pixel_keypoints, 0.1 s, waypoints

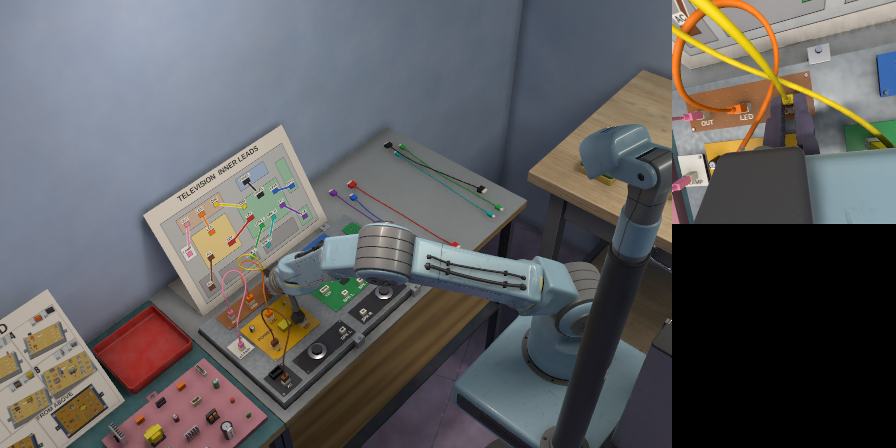R -159 144 1688, -43 21 88, 70 -55 47, 10. Base. Camera 1343, -7 -70 -71

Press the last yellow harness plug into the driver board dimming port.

R451578500425597499439582502
